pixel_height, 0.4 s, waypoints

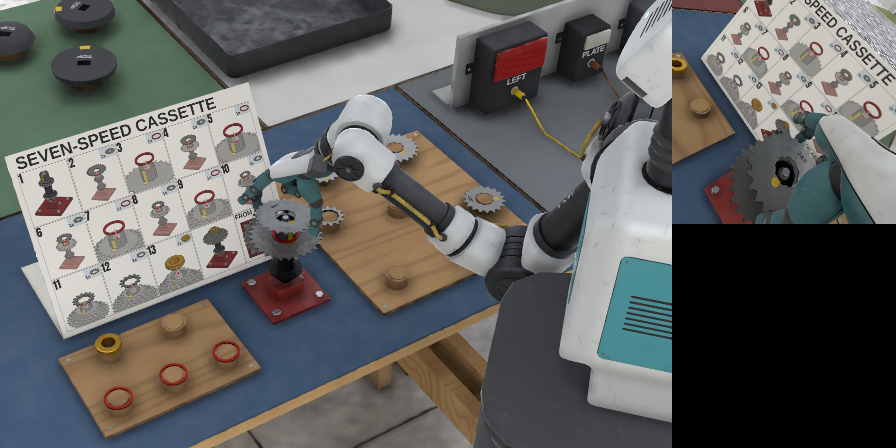R -37 1132 1339, -5 99 -11, -87 1 49, 96, tips 15 2 124, 24 129 111, 4 113 125, -10 40 66, -21 39 59. Base. Camera 1296, 2 65 76, 100 -3 0

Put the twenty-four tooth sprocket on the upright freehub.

R288220159500500500499t500501500m500497501r500500500l500500499 B500500500
